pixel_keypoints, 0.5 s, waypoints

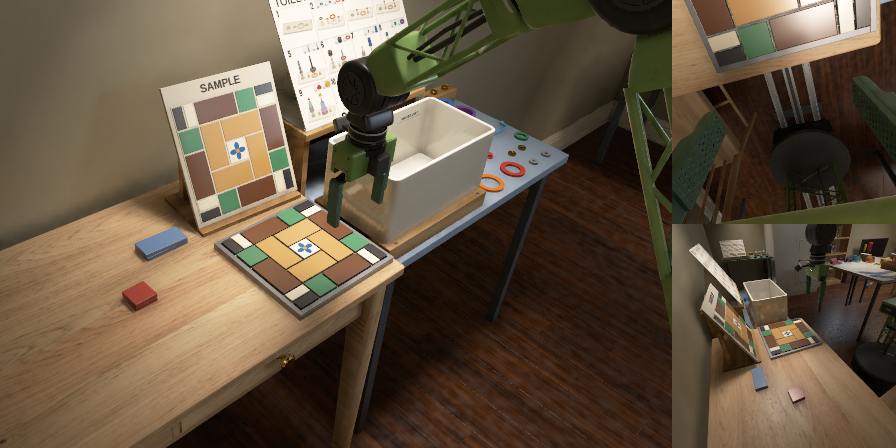R 36 -30 1153, -10 78 61, 71 -38 60, 104. Base. Camera 890, 10 -79 -61

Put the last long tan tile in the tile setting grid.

R529384487496491487544452488 B500500500
